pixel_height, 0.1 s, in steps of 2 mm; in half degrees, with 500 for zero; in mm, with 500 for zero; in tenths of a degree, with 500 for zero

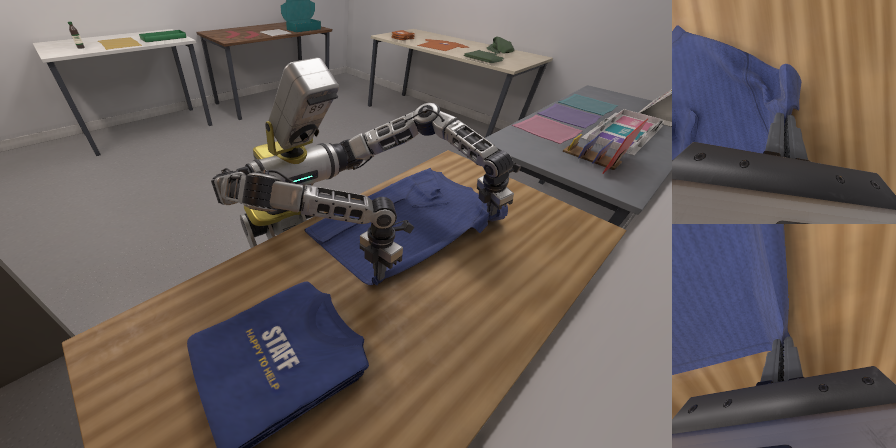R 137 686 582, 7 99 -7, 65 -10 -75, 3. L 536 650 835, 31 94 17, 33 7 -94, 3. Base. Camera 1540, 1 65 76, 100 -2 0

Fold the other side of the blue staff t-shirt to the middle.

R377271428496500497498 L488206448503494493498 B500500500
